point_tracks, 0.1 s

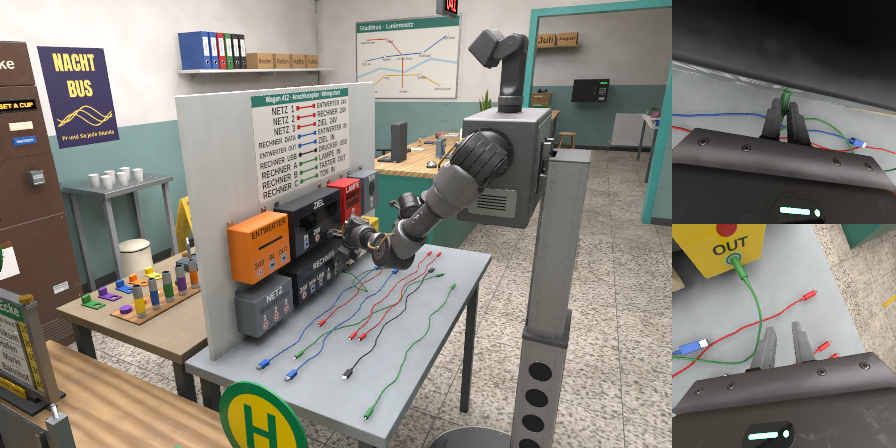R 281 49 1942, -3 60 80, 66 -59 47, 23. L 19 167 1711, -27 76 59, 48 -42 77, 10. Base. Camera 1622, -3 -95 -32
0: (404.5, 217.4, 1.846)
1: (397.4, 237.5, 1.932)
2: (403.3, 231.5, 1.952)
10: (349.0, 243.8, 1.641)
11: (341.8, 265.1, 1.723)
12: (338.0, 269.1, 1.700)
base: (0.000, 0.000, 0.000)

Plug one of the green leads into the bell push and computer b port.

0: (403.8, 217.6, 1.849)
1: (396.8, 237.8, 1.934)
2: (402.7, 231.7, 1.954)
10: (346.9, 243.7, 1.645)
11: (338.5, 265.1, 1.724)
12: (336.0, 267.8, 1.709)
